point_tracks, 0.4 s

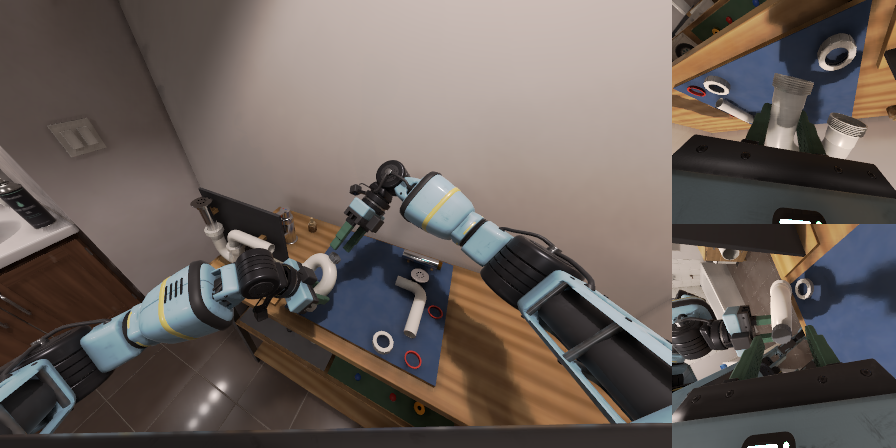R 16 55 575, -59 79 18, 51 19 84, 58. L -41 175 573, 50 41 77, -45 -64 63, 35. Base. Camera 1447, 0 -77 -64
0: (370.3, 207.2, 0.554)
1: (333.6, 242.7, 0.542)
2: (348.3, 246.1, 0.608)
10: (288.2, 282.0, 0.481)
11: (315.0, 283.0, 0.590)
12: (323.6, 300.7, 0.556)
base: (0.000, 0.000, 0.000)

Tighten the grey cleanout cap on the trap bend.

0: (390.8, 218.8, 0.517)
1: (352.2, 256.9, 0.526)
2: (366.4, 253.8, 0.591)
10: (291.4, 292.4, 0.477)
11: (323.9, 284.2, 0.580)
12: (323.0, 302.5, 0.567)
